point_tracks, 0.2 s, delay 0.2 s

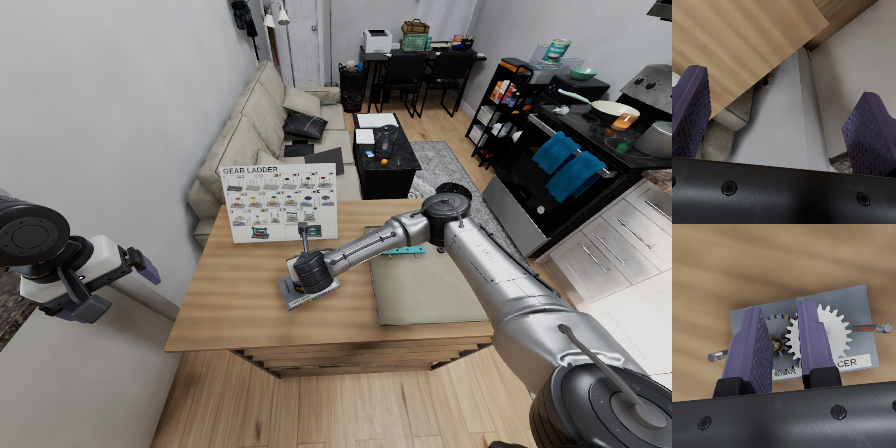R -99 107 668, -28 -1 96, 91 -31 27, 21. L -378 117 390, 0 64 77, -77 49 -41, 94. Base. Head -40 50. Camera 750, 0 -64 -77
0: (308.6, 266.6, 0.553)
1: (295.2, 261.2, 0.663)
2: (308.2, 256.3, 0.674)
10: (51.2, 253.2, 0.298)
11: (77.5, 311.9, 0.367)
12: (154.1, 271.4, 0.414)
base: (0.000, 0.000, 0.000)
head: (-0.697, 0.872)

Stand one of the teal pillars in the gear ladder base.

0: (332.8, 246.6, 0.565)
1: (316.3, 247.4, 0.677)
2: (336.6, 242.7, 0.688)
10: (51.5, 253.2, 0.298)
11: (77.7, 311.9, 0.367)
12: (154.2, 271.4, 0.414)
head: (-0.696, 0.872)
